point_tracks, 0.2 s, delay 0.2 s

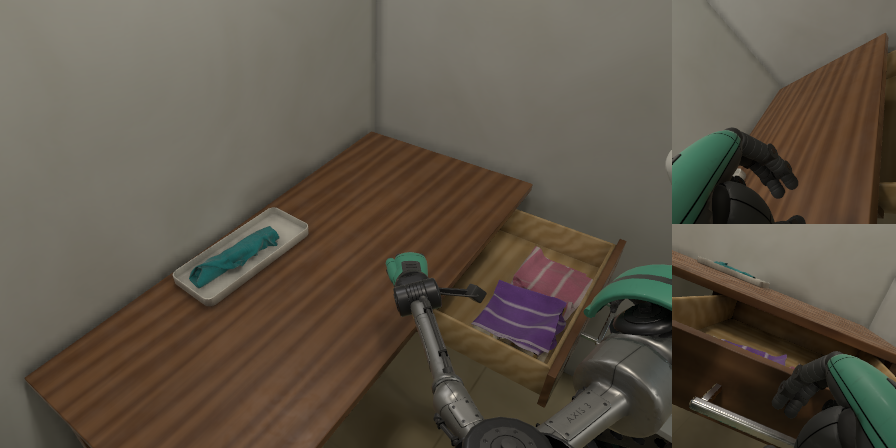R 689 216 1262, -52 67 52, -71 -68 17, 32, tips 15 23 124, 23 70 125, 6 70 125, -10 40 66, -21 39 59. L 155 129 1067, 3 52 85, -2 86 -52, 22, tips 15 -28 124, 24 -65 125, 6 -66 125, -10 -40 66, -21 -39 59. Base. Camera 1708, -4 -78 -62
0: (664.8, 282.4, 1.200)
1: (631.1, 321.0, 1.258)
2: (613.6, 305.5, 1.267)
3: (0.015, 0.023, 0.124)
4: (0.023, 0.070, 0.125)
5: (0.006, 0.070, 0.125)
6: (-0.010, 0.040, 0.066)
7: (-0.021, 0.039, 0.059)
10: (417.3, 259.7, 0.964)
11: (412.0, 296.5, 1.056)
12: (410.8, 277.3, 1.078)
13: (0.015, -0.028, 0.124)
14: (0.024, -0.065, 0.125)
15: (0.006, -0.066, 0.125)
16: (-0.010, -0.040, 0.066)
17: (-0.021, -0.039, 0.059)
base: (0.000, 0.000, 0.000)

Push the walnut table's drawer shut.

0: (660.5, 284.8, 1.206)
1: (627.1, 323.0, 1.264)
2: (609.9, 307.7, 1.273)
3: (0.015, 0.024, 0.124)
4: (0.023, 0.071, 0.125)
7: (-0.021, 0.040, 0.058)
10: (417.3, 259.7, 0.964)
11: (411.9, 296.6, 1.056)
12: (410.8, 277.2, 1.078)
13: (0.015, -0.028, 0.125)
14: (0.024, -0.066, 0.126)
17: (-0.021, -0.040, 0.059)
